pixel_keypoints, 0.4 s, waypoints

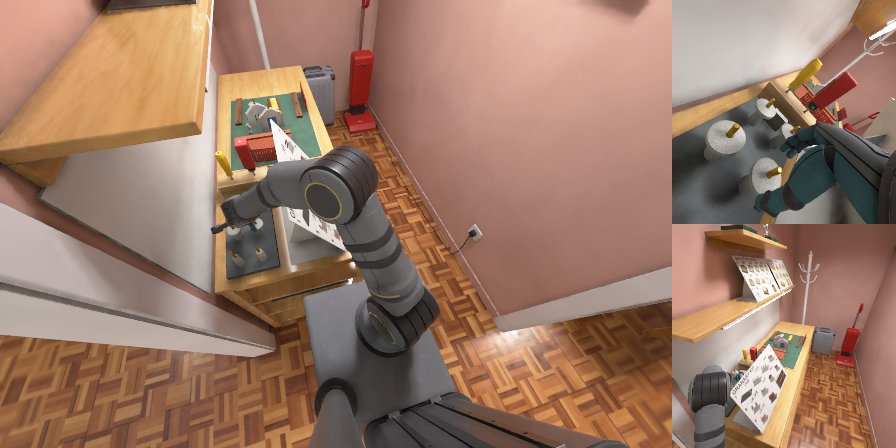R -270 -14 732, -1 53 85, -27 -82 51, 59, tips 13 3 105, 18 75 106, 3 75 105. Base. Head -15 58. Camera 714, 0 -53 -85

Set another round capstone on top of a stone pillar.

R402384309422453329415421344t500500500i500500500m500500500 B500500500
